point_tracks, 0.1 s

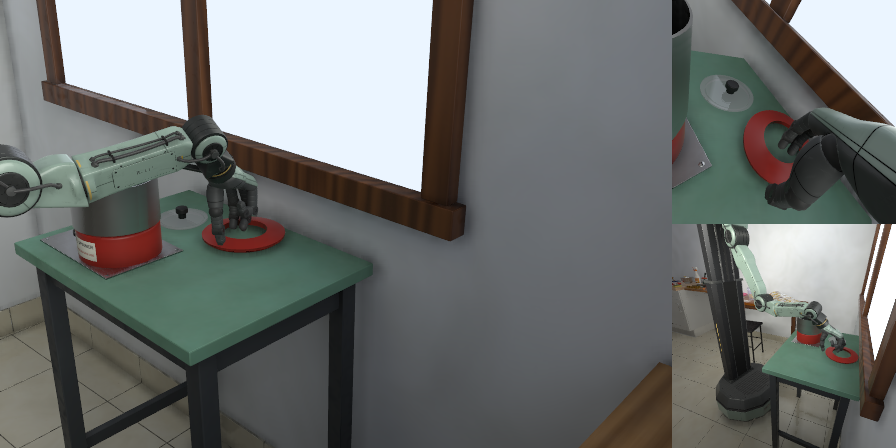R -223 11 1547, -1 92 39, 32 -36 87, 61, tips 20 16 149, 31 96 150, 8 97 150, -13 48 80. Base. Camera 665, 1 -92 -39
0: (226.2, 173.8, 1.501)
1: (219.9, 235.3, 1.512)
2: (237.2, 221.1, 1.582)
3: (0.020, 0.016, 0.149)
4: (0.031, 0.096, 0.150)
5: (0.008, 0.097, 0.150)
6: (-0.013, 0.048, 0.080)
base: (0.000, 0.000, 0.000)

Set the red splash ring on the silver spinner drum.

0: (225.8, 175.5, 1.506)
1: (220.5, 235.9, 1.521)
2: (235.8, 223.4, 1.584)
3: (0.020, 0.021, 0.149)
4: (0.031, 0.090, 0.150)
5: (0.008, 0.092, 0.150)
6: (-0.013, 0.048, 0.079)
